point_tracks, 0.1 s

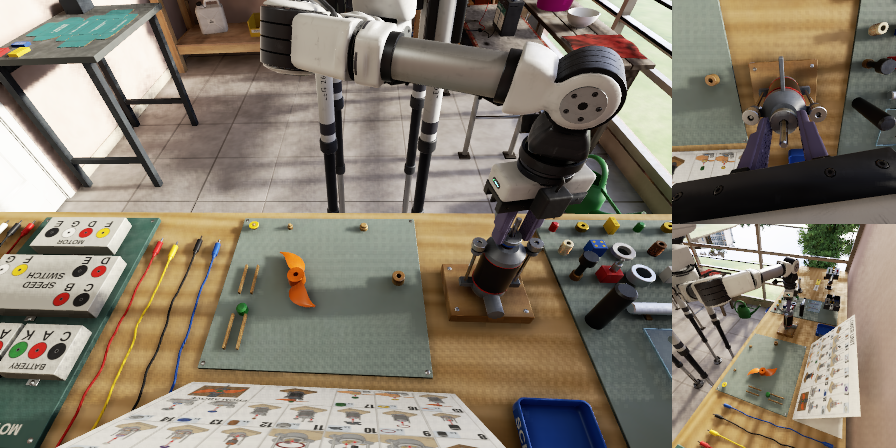R 263 13 518, 6 67 74, 99 -12 3, 31. Base. Camera 582, -6 -67 -74
0: (543.0, 168.3, 0.429)
1: (495.1, 233.8, 0.517)
2: (528.5, 229.6, 0.519)
base: (0.000, 0.000, 0.000)

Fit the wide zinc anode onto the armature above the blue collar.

0: (542.9, 168.5, 0.430)
1: (496.9, 233.7, 0.518)
2: (526.6, 230.0, 0.519)
